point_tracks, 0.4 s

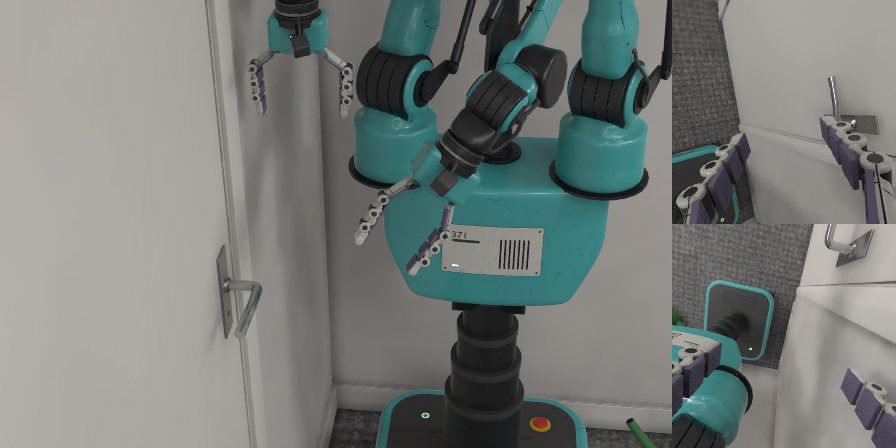R -51 -171 1673, 3 85 53, -99 -5 14, 116. L 75 34 1529, -54 77 34, -84 -48 -23, 75. Camera 1983, -3 -84 -53
0: (297.9, 39.1, 1.609)
1: (345.6, 113.7, 1.664)
2: (258.6, 110.5, 1.683)
10: (437.3, 180.4, 1.488)
11: (360.2, 231.0, 1.518)
12: (416.6, 263.5, 1.540)

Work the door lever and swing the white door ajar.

0: (300.2, 36.3, 1.618)
1: (347.7, 110.5, 1.672)
2: (261.0, 107.3, 1.691)
10: (387.5, 223.6, 1.559)
11: (303.9, 253.4, 1.559)
12: (339.2, 293.3, 1.591)
